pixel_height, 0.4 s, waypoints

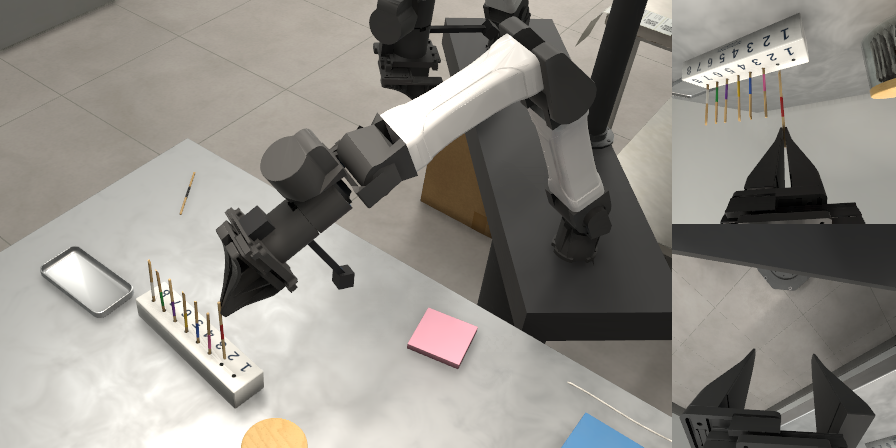R 185 778 1173, -4 100 0, 9 0 -100, 75. L -102 742 650, -76 53 -38, 46 1 -89, 3. Camera 885, 2 68 73, 100 -4 0

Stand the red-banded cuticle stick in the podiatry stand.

R426095106 L227306141500500500497
